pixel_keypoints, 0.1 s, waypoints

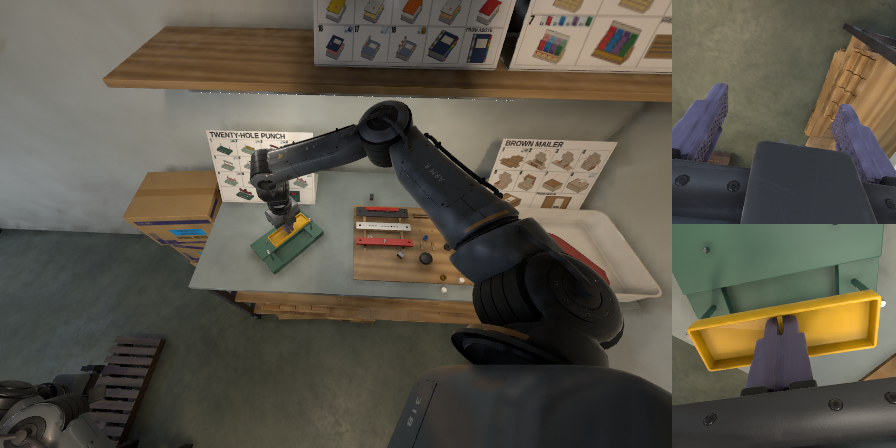R -165 14 781, 0 53 85, 71 -60 37, 3. L -537 405 525, 0 53 85, 0 -85 53, 94. Base. Camera 811, 0 -53 -85

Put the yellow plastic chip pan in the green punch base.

R445474501450507503453503498 L217767499 B500500500
